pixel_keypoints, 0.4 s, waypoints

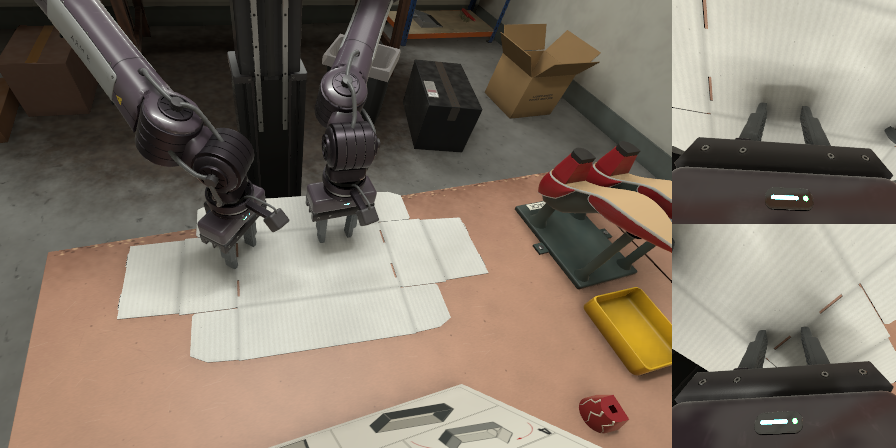R -169 47 644, -9 63 77, -45 66 -60, 44. L -2 16 693, -10 63 77, -94 18 -27, 44. Base. Camera 559, 11 -63 -77

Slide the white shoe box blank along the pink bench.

R401476455412536445406553480 L502448511479518510513508512 B500500500
